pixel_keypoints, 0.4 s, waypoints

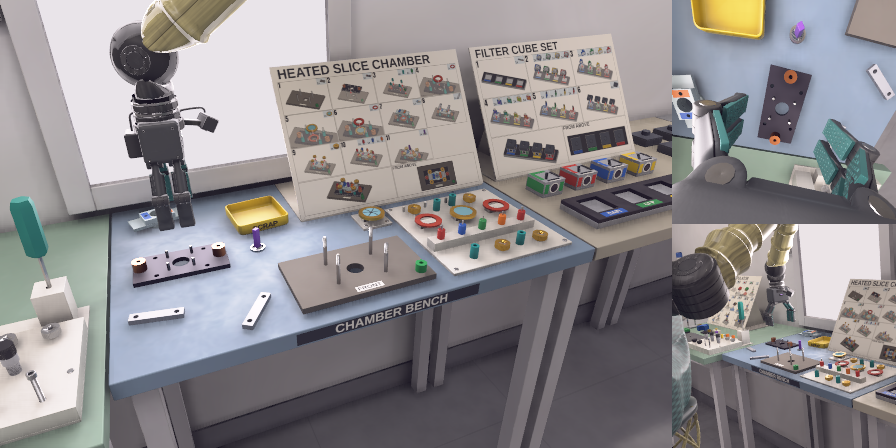R -252 -25 764, 3 88 47, 29 45 -85, 94. Base. Camera 440, -2 -88 -48

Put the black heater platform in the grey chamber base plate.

R329382520340466517345513522 B500500500
